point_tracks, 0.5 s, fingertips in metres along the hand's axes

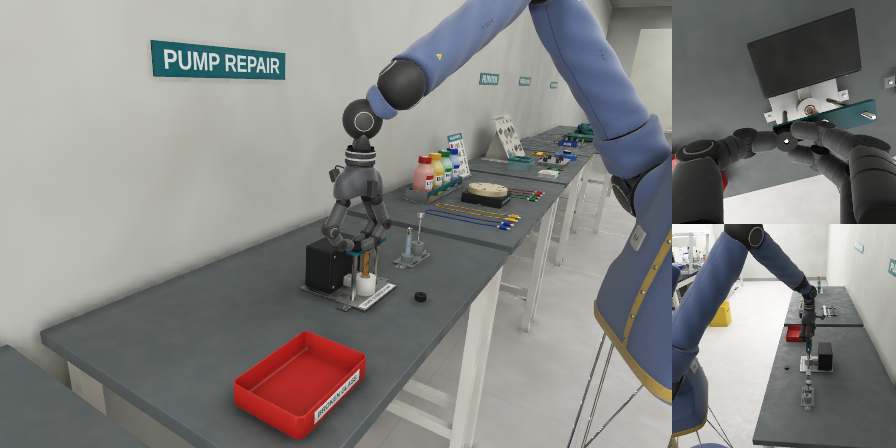R 39 51 947, -4 95 32, 80 -16 57, 12, tips 0 -18 157, 15 17 159, -15 15 159. Camera 1289, 4 -95 -31
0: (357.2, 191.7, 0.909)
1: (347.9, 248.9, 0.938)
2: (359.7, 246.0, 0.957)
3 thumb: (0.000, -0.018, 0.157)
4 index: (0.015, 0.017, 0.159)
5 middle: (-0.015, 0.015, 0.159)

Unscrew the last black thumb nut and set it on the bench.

0: (358.3, 191.1, 0.909)
1: (355.3, 248.7, 0.937)
2: (354.3, 245.2, 0.956)
3 thumb: (0.000, -0.008, 0.151)
4 index: (0.015, 0.007, 0.154)
5 middle: (-0.015, 0.007, 0.155)
